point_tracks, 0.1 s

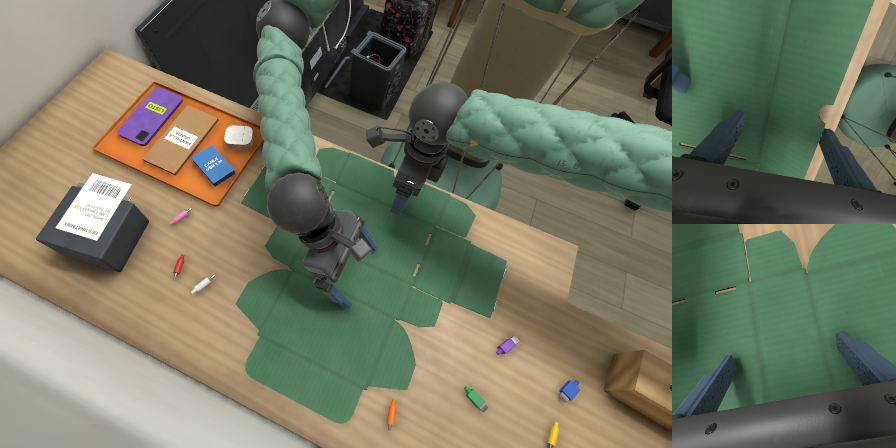R 39 89 688, 45 57 68, -42 81 -40, 110. L 135 -65 734, -8 46 89, 42 -79 45, 83. Base. Camera 677, 6 -42 -91
0: (325.5, 235.7, 0.606)
1: (370.2, 242.0, 0.714)
2: (341.7, 303.6, 0.662)
10: (421.5, 150.9, 0.628)
11: (412.7, 170.4, 0.757)
12: (395.0, 209.9, 0.712)
base: (0.000, 0.000, 0.000)

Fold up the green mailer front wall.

0: (326.7, 238.1, 0.618)
1: (369.6, 243.9, 0.727)
2: (341.9, 304.5, 0.675)
10: (424.4, 144.5, 0.623)
11: (414.2, 166.5, 0.751)
12: (397.2, 204.8, 0.705)
